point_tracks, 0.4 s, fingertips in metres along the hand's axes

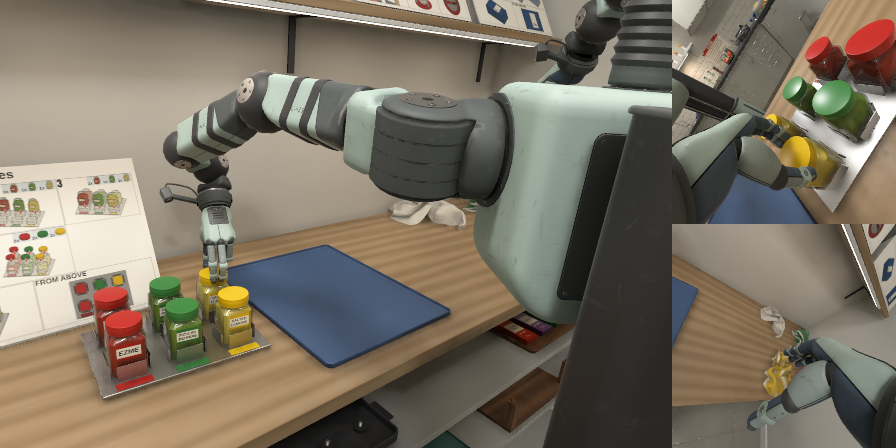R 390 -190 896, -7 94 33, -4 -33 94, 81, tips 13 -10 103, 18 89 104, 3 90 105, -11 90 102. L -226 86 873, -6 95 32, -39 -32 86, 47, tips 21 -7 104, 18 -68 105, 4 -67 105, -8 -34 49. Base. Camera 485, 7 -94 -33
0: (554.1, 56.2, 0.856)
1: (552.8, 126.6, 0.848)
2: (528.8, 119.7, 0.943)
3 thumb: (0.013, -0.010, 0.103)
4 index: (0.018, 0.089, 0.104)
5 middle: (0.003, 0.090, 0.105)
6 ring: (-0.011, 0.090, 0.102)
10: (211.6, 207.5, 0.835)
11: (209.9, 262.3, 0.902)
12: (216.1, 276.9, 0.844)
13 thumb: (0.021, -0.007, 0.104)
14 index: (0.018, -0.068, 0.105)
15 middle: (0.004, -0.067, 0.105)
16 ring: (-0.008, -0.034, 0.049)
base: (0.000, 0.000, 0.000)

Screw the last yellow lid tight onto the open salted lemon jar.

0: (554.4, 56.0, 0.856)
1: (553.0, 126.6, 0.848)
2: (528.9, 119.5, 0.943)
10: (211.1, 161.5, 0.809)
11: (204.1, 220.5, 0.880)
12: (222.0, 234.9, 0.815)
13 thumb: (0.015, 0.001, 0.104)
14 index: (0.019, -0.079, 0.105)
15 middle: (0.005, -0.078, 0.105)
16 ring: (-0.008, -0.034, 0.053)
